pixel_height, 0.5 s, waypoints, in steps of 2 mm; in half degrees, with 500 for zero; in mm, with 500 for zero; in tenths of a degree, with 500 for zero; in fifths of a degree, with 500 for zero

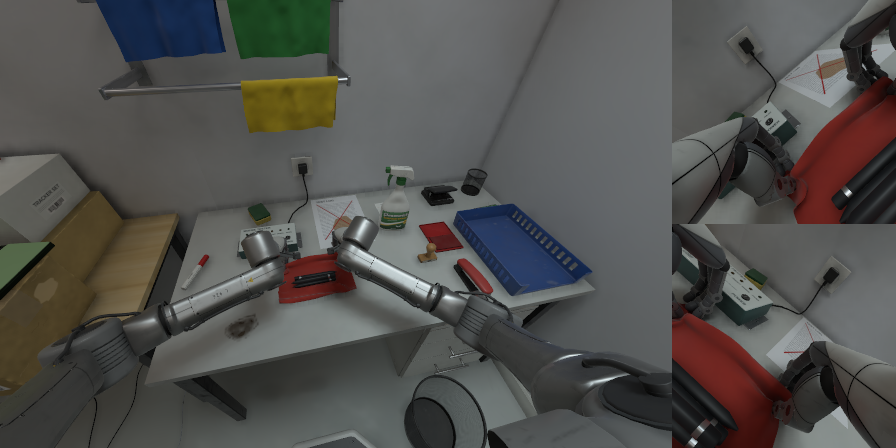R 17 666 551, 1 100 -1, -34 1 94, 9, tips 17 38 133, 25 63 135, 6 63 135, -12 65 132. L -178 665 512, 0 100 0, 7 0 -100, 8, tips 17 -38 134, 25 -63 136, 7 -62 135, -11 -66 132. Base. Head -11 43. Camera 1413, 0 68 73, 100 0 0

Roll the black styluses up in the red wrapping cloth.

R338250373501500500514t499493501i499506500m500505500r500505500 L282259373501500500513t499507500i500494500m499492501r500497500 B500500500
